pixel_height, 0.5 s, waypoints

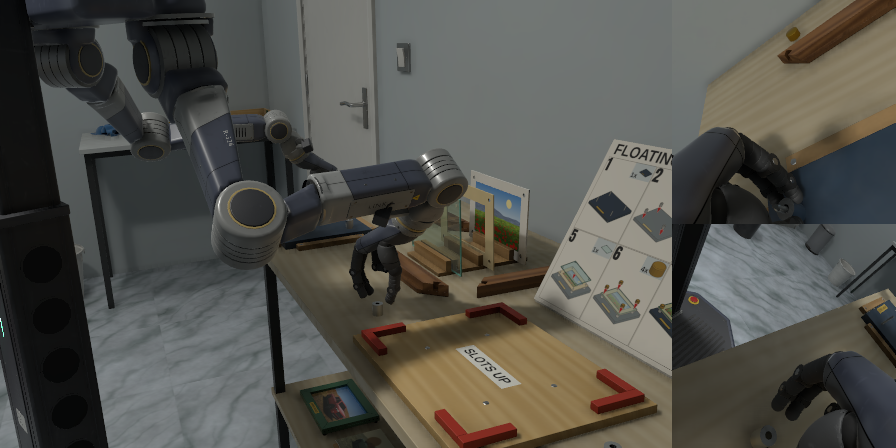R 49 423 1015, -1 100 0, -72 0 69, 36, tips 15 21 124, 24 72 125, 6 72 125, -10 40 66, -21 39 60. L -49 424 1634, 0 100 0, -86 0 -50, 8, tips 14 -33 124, 23 -55 126, 6 -57 125, -10 -43 56, -22 -42 51. Base. Camera 463, -1 28 96, 100 5 0

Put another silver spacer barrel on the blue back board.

R377303019500500500485t500507500i500491500m500491500r500500500l500500500 L316184085500498500514t500510500i500490500m500489500r500501502l501501501 B500500500
